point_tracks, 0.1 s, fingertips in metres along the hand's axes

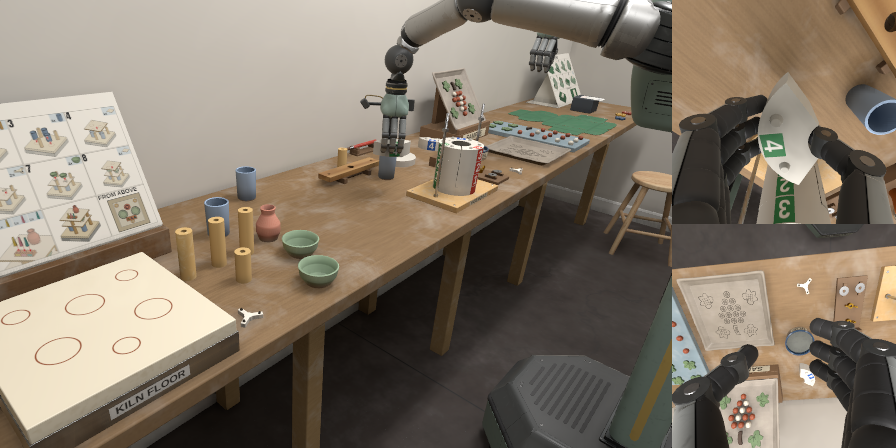R 689 -524 1577, -4 90 43, -68 29 -67, 49, tips 0 -35 144, 23 33 146, 0 33 146, -23 33 146. L 158 -226 1368, -5 91 40, 2 -40 92, 34, tips 0 25 144, 23 -23 146, 0 -26 147, -23 -22 146. Base. Camera 536, 5 -90 -44
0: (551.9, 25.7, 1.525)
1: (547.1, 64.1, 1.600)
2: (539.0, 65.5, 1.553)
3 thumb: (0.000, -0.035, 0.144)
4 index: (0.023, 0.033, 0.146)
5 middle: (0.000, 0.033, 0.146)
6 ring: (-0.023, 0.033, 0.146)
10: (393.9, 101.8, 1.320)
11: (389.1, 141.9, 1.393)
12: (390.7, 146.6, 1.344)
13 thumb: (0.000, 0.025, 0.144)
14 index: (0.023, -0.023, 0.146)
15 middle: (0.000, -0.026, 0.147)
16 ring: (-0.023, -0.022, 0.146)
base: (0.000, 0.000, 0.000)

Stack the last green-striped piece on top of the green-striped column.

0: (552.1, 25.8, 1.525)
1: (547.3, 64.2, 1.601)
2: (539.1, 65.6, 1.553)
3 thumb: (0.000, -0.035, 0.145)
10: (401.4, 89.7, 1.325)
11: (398.1, 131.2, 1.389)
12: (396.2, 133.9, 1.355)
13 thumb: (0.000, 0.010, 0.139)
14 index: (0.023, -0.015, 0.144)
15 middle: (0.000, -0.014, 0.143)
16 ring: (-0.023, -0.016, 0.144)
